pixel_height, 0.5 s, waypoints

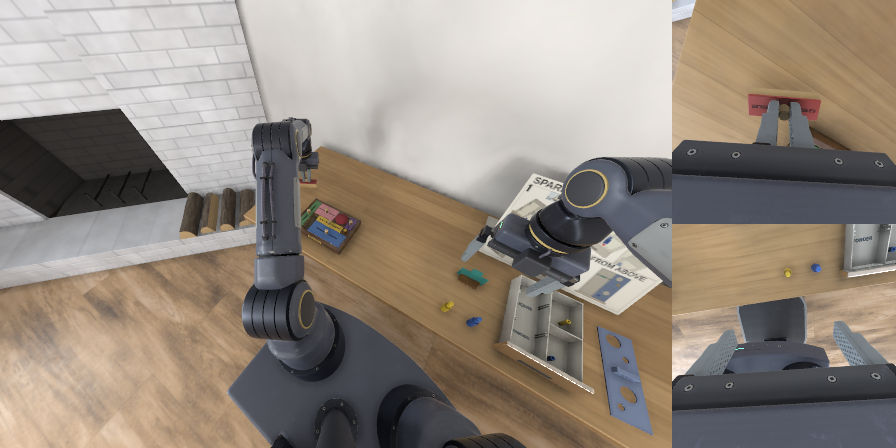R 312 403 173, 0 100 0, 80 0 -59, 110. L -123 659 700, 0 100 0, 100 0 -8, 11. Camera 737, 0 82 58, 100 0 0

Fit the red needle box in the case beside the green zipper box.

R498271334500500500500 L306189119500430500489
